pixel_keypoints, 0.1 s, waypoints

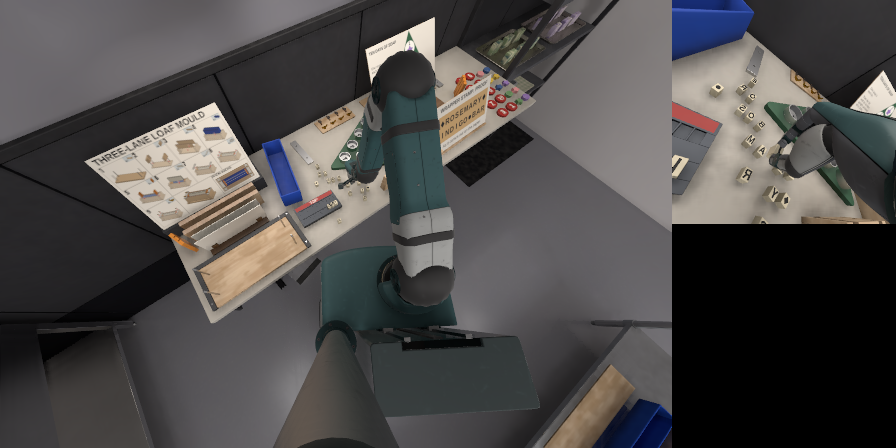R 64 -192 961, 4 36 93, -25 -90 36, 3, tips 15 33 124, 16 60 125, 7 44 67. Base. Head -3 68. Camera 893, 0 -37 -93

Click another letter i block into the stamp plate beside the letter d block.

R506417473507444479506441474t503529487i506471486m500500498 B500500500 E496497
